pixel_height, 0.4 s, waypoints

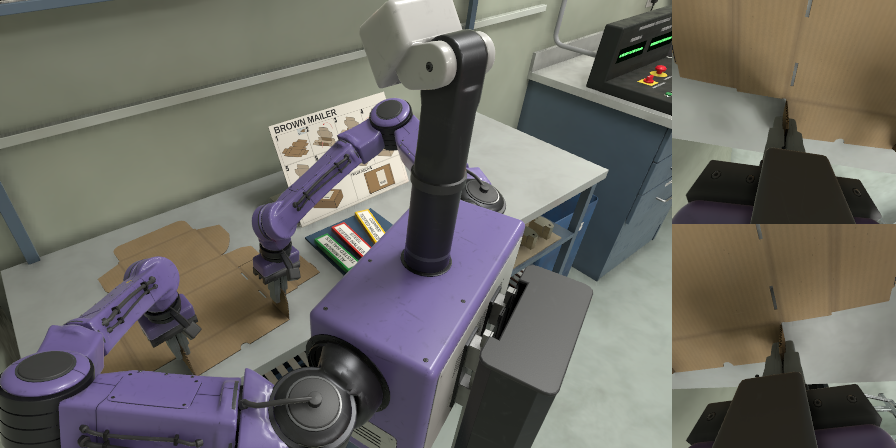R -140 807 780, -4 100 -3, 76 5 65, 7. L -327 806 623, 3 100 4, 76 -5 65, 7. Base. Camera 856, 0 61 79, 100 1 0

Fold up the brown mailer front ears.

R283289048500481500493 L198354050500481499493 B500500500
